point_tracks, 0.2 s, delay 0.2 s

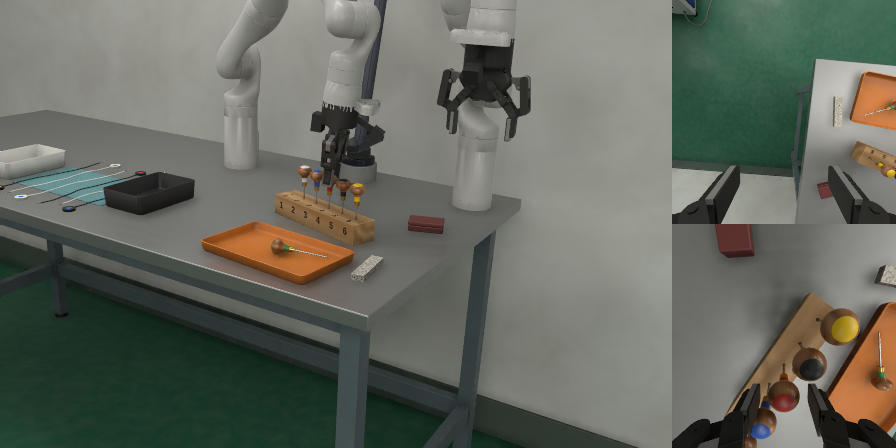R -9 -107 1484, -14 93 35, -25 31 -92, 50. L 236 -154 1167, -4 94 33, -90 -18 41, 85. Camera 512, 4 -94 -33
0: (338.7, 115.1, 1.442)
1: (334.8, 167.7, 1.516)
2: (326.3, 175.9, 1.452)
10: (487.5, 53.8, 1.128)
11: (448.5, 124.8, 1.188)
12: (511.6, 132.9, 1.145)

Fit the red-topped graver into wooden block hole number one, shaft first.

0: (338.6, 115.1, 1.442)
1: (332.4, 169.9, 1.498)
2: (328.8, 173.4, 1.470)
